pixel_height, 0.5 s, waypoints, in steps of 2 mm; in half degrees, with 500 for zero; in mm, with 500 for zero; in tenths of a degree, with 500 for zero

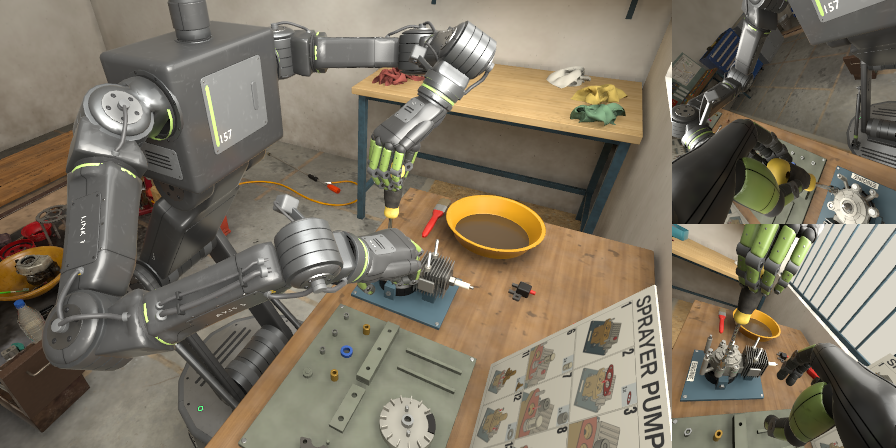R 68 463 483, 14 95 30, 83 -27 49, 46, tips 15 16 124, 23 77 125, 6 77 125, -10 40 66, -21 39 59. L 89 373 629, 0 100 0, 91 0 41, 22, tips 19 -28 124, 20 -65 125, 3 -64 125, -12 -58 122, -28 -61 109. Base. Camera 1476, -1 60 80, 100 2 0

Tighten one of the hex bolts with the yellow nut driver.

R385276506t500500500i499500500m500500500r500500500l500500500 L392176551500500500509t500506500i500494500m500494500r500493500l500493500 B500500500
